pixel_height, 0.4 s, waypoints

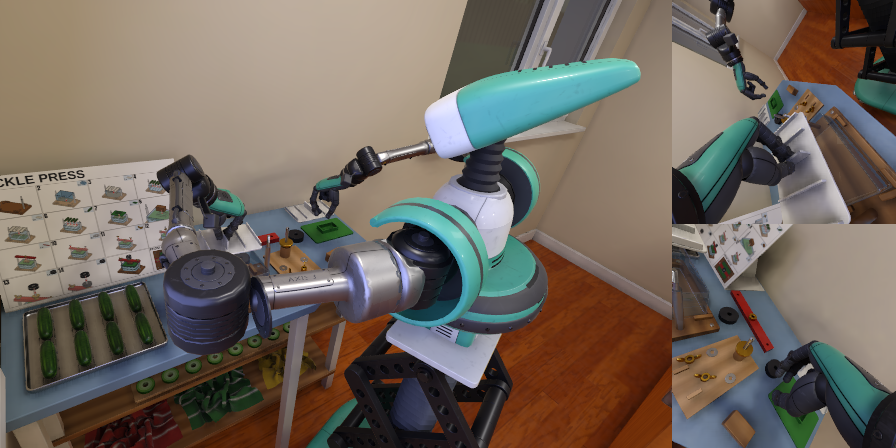R 46 565 981, 0 100 0, -90 0 43, 18, tips 15 30 125, 24 63 125, 6 63 126, -10 40 66, -21 39 60. L -186 513 734, -20 95 25, -78 -1 -62, 0, tips 15 -37 125, 24 -51 126, 7 -53 126, -10 -43 56, -22 -41 51. Base. Camera 718, 8 52 85, 99 -15 0

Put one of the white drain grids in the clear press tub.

R322212153500500500501t500499500m500501500r500500500l500500500 L228263116503495496500t503487496i499504499m499504498r500501500l500500500 B500500500
